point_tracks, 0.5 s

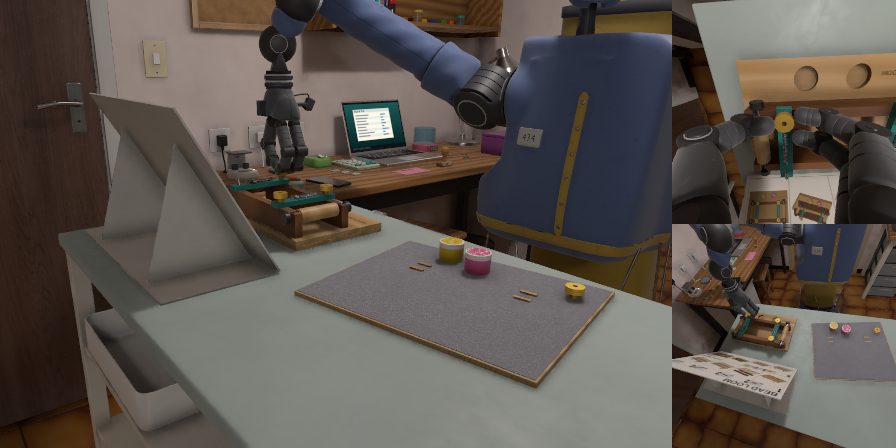R -120 -116 1163, 0 96 29, 51 25 -82, 21, tips 0 -22 159, 15 21 161, -15 21 160. Base. Camera 319, 0 -96 -29
0: (278.8, 114.4, 1.128)
1: (276.5, 168.4, 1.180)
2: (284.4, 171.5, 1.146)
3: (0.000, -0.022, 0.159)
4: (0.015, 0.021, 0.161)
5: (-0.015, 0.021, 0.160)
base: (0.000, 0.000, 0.000)

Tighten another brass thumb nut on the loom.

0: (278.7, 114.9, 1.127)
1: (270.8, 170.2, 1.163)
2: (289.3, 170.6, 1.160)
4: (0.015, 0.022, 0.161)
